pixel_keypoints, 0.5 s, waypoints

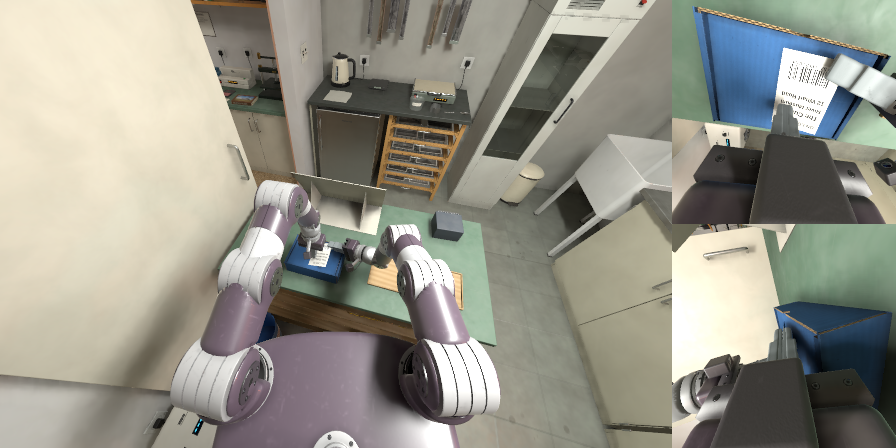R -19 91 992, -86 -18 48, 24 68 69, 0. L -90 121 948, 0 62 78, 96 21 -17, 0. Base. Head 0 52. Camera 1794, 0 -62 -79

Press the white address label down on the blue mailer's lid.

R520540499494529503495531496 L477524522481550520477548520 B500500500
